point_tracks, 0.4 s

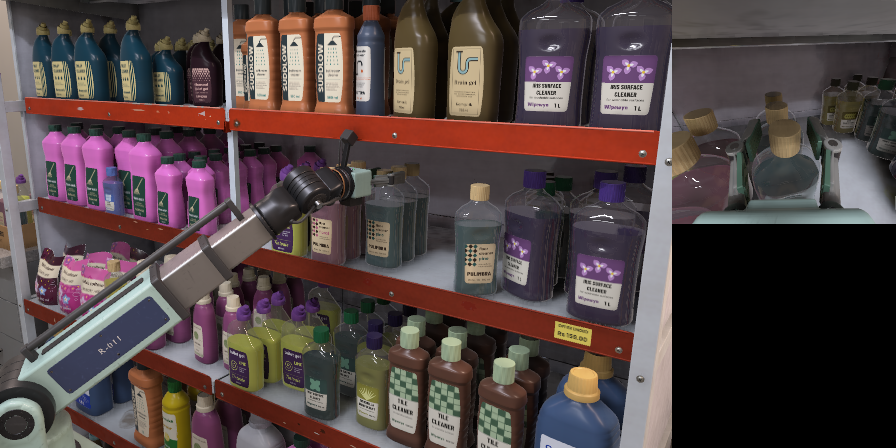R 110 -104 1315, 73 -17 66, 68 18 -71, 57. Base. Camera 1530, 0 -97 -25
0: (346.2, 181.7, 1.236)
1: (373.3, 172.3, 1.343)
2: (400.2, 176.8, 1.288)
base: (0.000, 0.000, 0.000)

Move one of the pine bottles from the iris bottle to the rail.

0: (340.2, 183.8, 1.216)
1: (366.8, 174.0, 1.324)
2: (394.5, 178.5, 1.271)
